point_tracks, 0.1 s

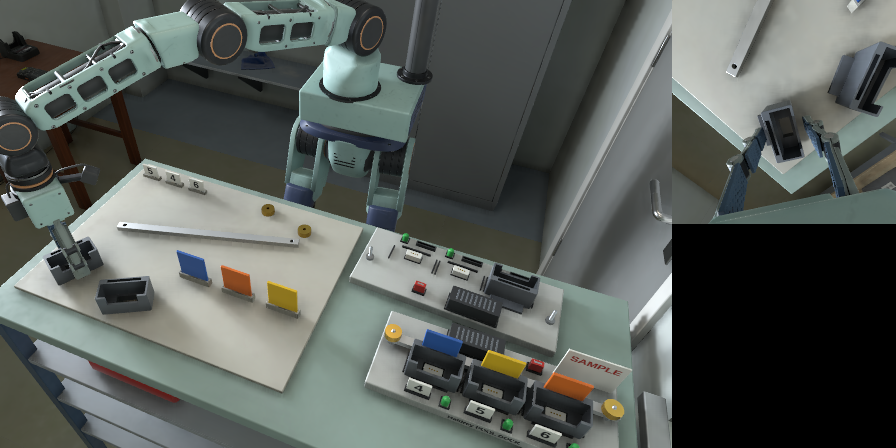R -486 58 901, -4 71 70, 65 56 -52, 66. Base. Camera 1616, 5 -72 -70
0: (46.6, 206.7, 0.817)
1: (62.3, 241.1, 0.924)
2: (79.5, 268.6, 0.879)
base: (0.000, 0.000, 0.000)

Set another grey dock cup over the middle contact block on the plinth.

0: (46.6, 206.8, 0.817)
1: (66.2, 247.3, 0.914)
2: (75.4, 262.0, 0.890)
